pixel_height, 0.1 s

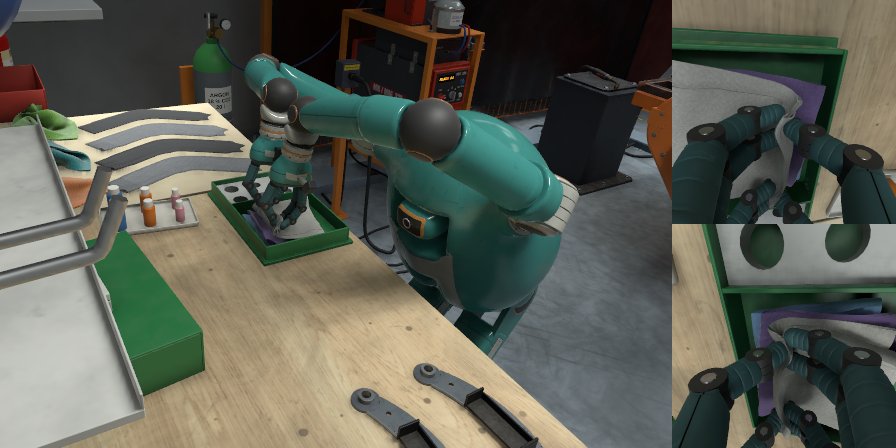R -119 596 1090, -13 98 -17, 84 20 50, 0, tips 0 -5 143, 12 8 146, -12 8 146. L -77 595 1011, -21 98 -5, -84 -21 -50, 0, tips 0 8 144, 12 -7 145, -12 -7 145. Base. Camera 654, 4 51 86, 100 -7 0

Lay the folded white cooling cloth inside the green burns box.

R258203052498500503500t500508496i500493497m500492497 L274222052499500503500t500492496i500507497m500507497
